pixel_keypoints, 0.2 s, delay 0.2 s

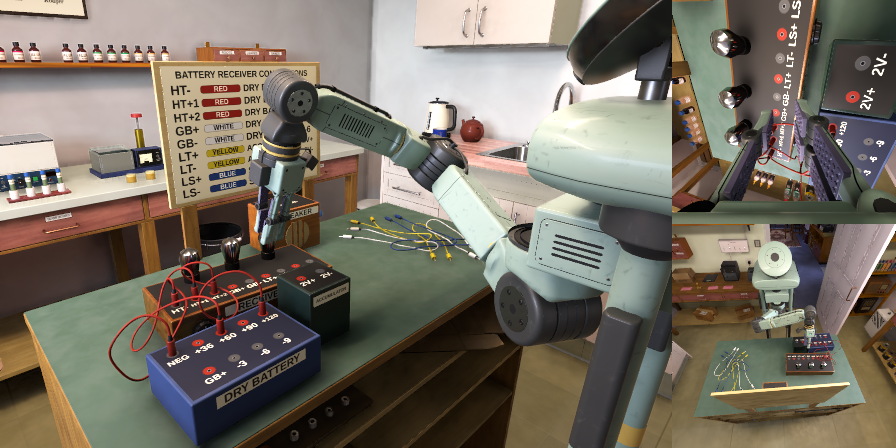R -126 7 806, -22 84 49, 68 49 -54, 25. Base. Camera 482, 1 -94 -35

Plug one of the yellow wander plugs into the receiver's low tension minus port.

R437415526420494519437509527 B500500500
